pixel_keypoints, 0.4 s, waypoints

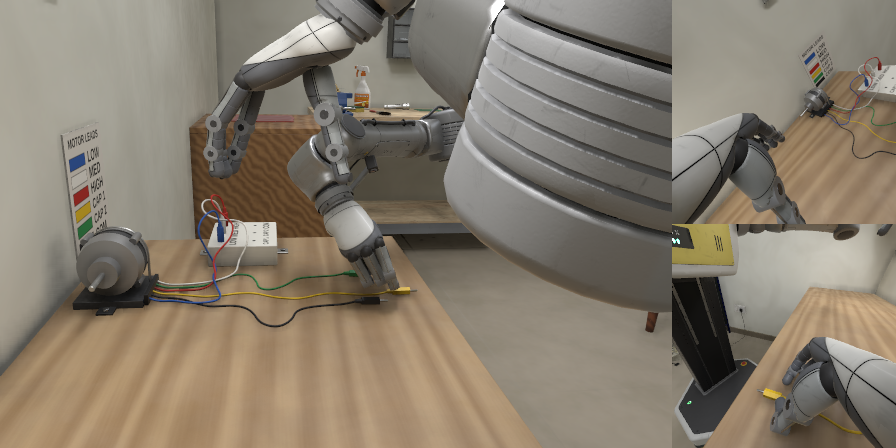R 90 94 851, 47 82 32, 12 30 -95, 10, tips 17 32 122, 18 70 124, 7 47 80, -11 44 71. L -52 -59 539, -2 96 29, 98 8 -18, 104, tips 9 10 133, 25 -112 135, 6 -113 135, -11 -113 131. Camera 1157, 2 -96 -29

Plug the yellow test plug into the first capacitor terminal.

R526513512558596513563609508t500500500i500500500m500500500r500501500 L448227501508418500392407500
